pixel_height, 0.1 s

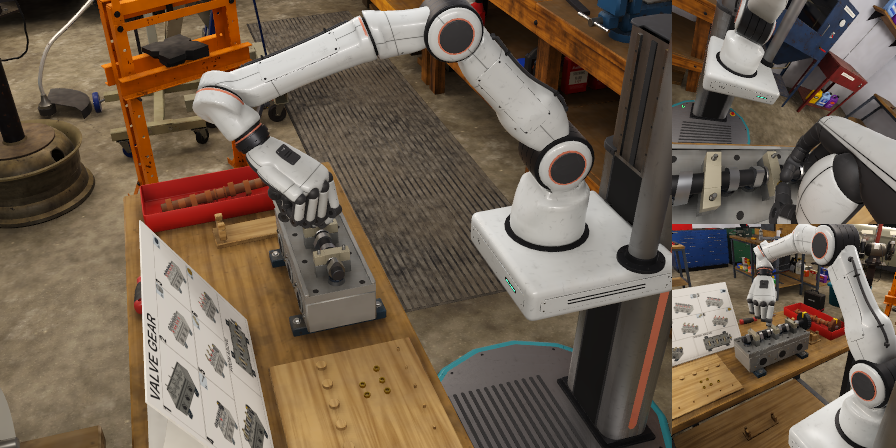R -97 807 1183, 0 100 0, 92 0 -39, 0, tips 25 54 155, 26 79 157, 9 64 90, -15 61 80, -32 59 73. Base. Camera 958, -3 56 83, 100 5 0

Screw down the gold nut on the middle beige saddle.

R307226152500468500500t500499500i500501500m500500501r500500500l500500501 B500500500
